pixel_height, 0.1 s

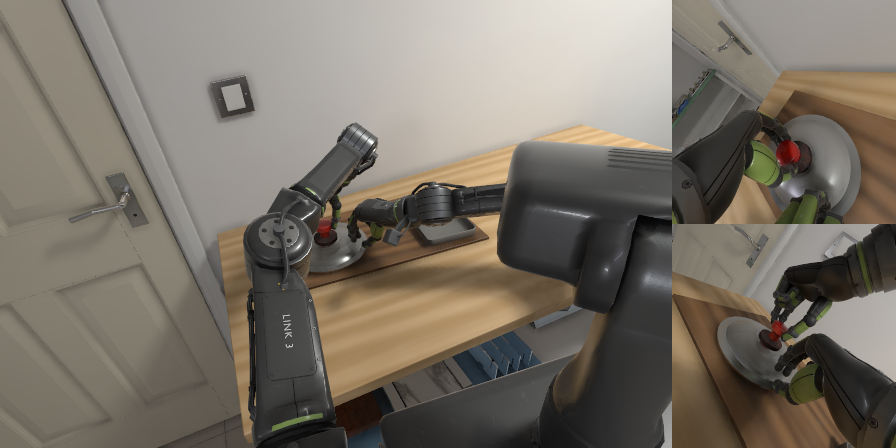R -11 494 676, -31 91 29, -69 -42 58, 11, tips 15 34 124, 24 60 126, 6 60 126, -10 40 66, -21 39 60. L -94 452 697, 0 100 0, 98 0 -21, 32, tips 14 -23 124, 24 -70 126, 6 -70 125, -10 -41 57, -21 -41 52. Base. Camera 531, -8 55 83, 99 14 0

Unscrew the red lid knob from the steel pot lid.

R361241029500500499514t499486503i499500500m500500500r500500500l500500500 L322224076500507500502t500502500i500498500m500498500r500500501l500501501
